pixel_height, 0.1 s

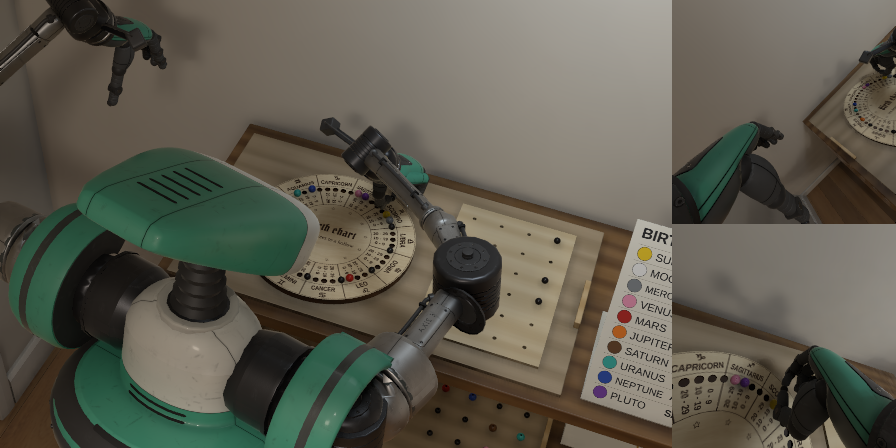R 171 1370 1381, -1 100 0, 71 0 70, 1, tips 17 34 106, 19 56 108, 6 44 67, -10 41 60, -21 40 54. L -262 1128 1394, -1 100 0, -53 0 -85, 96, tips 15 12 123, 21 -106 124, 4 -106 125, -13 -107 122, -28 -104 102. Base. Camera 1414, 4 72 69, 100 -5 0

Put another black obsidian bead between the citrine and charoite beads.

R380199041500500500499t500503499i500498499m500500500r500500500l500500500 L136079286 B500500500
